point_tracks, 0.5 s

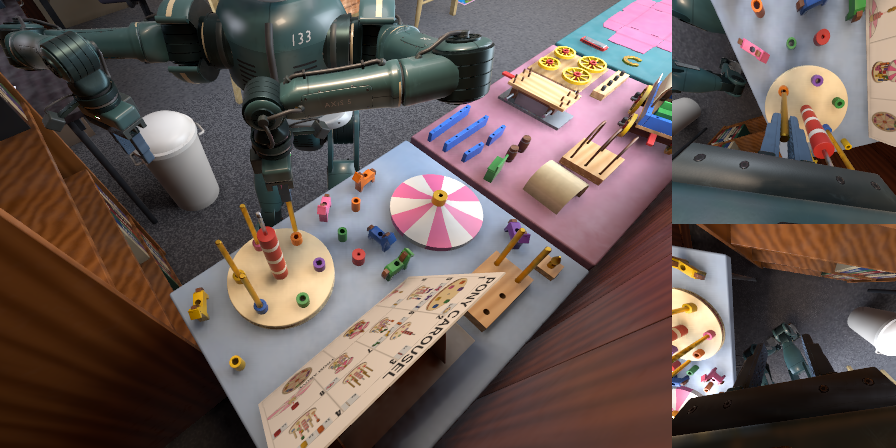R -420 -153 724, 3 56 83, -87 -39 30, 49. L -101 -64 686, 3 56 83, 14 82 -56, 11. Base. Camera 750, -3 -56 -83
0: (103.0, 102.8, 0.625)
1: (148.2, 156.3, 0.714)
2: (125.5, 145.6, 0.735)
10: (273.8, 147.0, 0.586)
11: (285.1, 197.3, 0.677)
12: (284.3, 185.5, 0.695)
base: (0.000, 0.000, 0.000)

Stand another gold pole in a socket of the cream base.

0: (103.0, 102.4, 0.624)
1: (148.3, 156.0, 0.714)
2: (125.6, 145.4, 0.734)
10: (274.1, 153.0, 0.599)
11: (284.7, 199.5, 0.693)
12: (284.2, 191.9, 0.704)
